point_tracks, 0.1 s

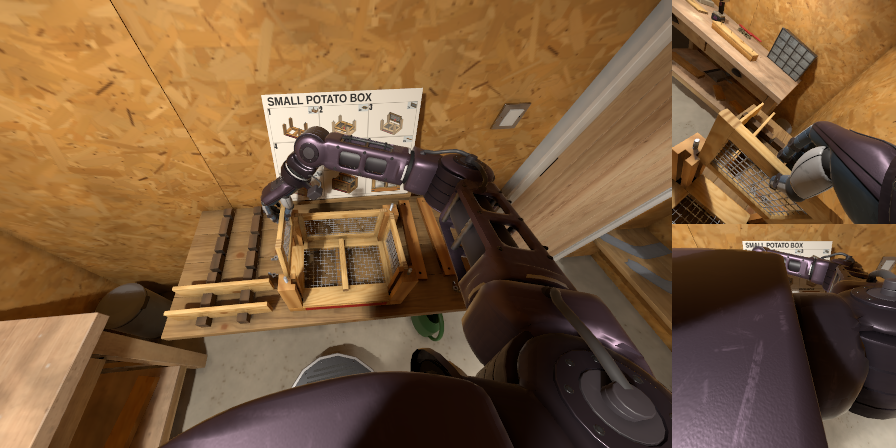R -132 -15 548, 2 63 77, -99 11 -6, 6, tips 12 29 104, 19 48 105, 3 47 105, -11 47 102, -23 46 92. Base. Head -11 54. Camera 755, 0 -58 -81
0: (268.6, 178.2, 0.455)
1: (286.2, 216.4, 0.548)
2: (275.5, 217.5, 0.547)
3: (0.012, 0.029, 0.104)
4: (0.019, 0.048, 0.105)
5: (0.003, 0.047, 0.105)
6: (-0.011, 0.047, 0.102)
7: (-0.023, 0.046, 0.092)
base: (0.000, 0.000, 0.000)
head: (-0.199, 0.950)

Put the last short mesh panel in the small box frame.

0: (271.0, 190.5, 0.478)
1: (286.9, 224.8, 0.572)
2: (279.0, 225.6, 0.571)
3: (0.016, 0.064, 0.085)
4: (0.016, 0.028, 0.096)
5: (0.004, 0.038, 0.100)
6: (-0.010, 0.041, 0.100)
7: (-0.023, 0.045, 0.091)
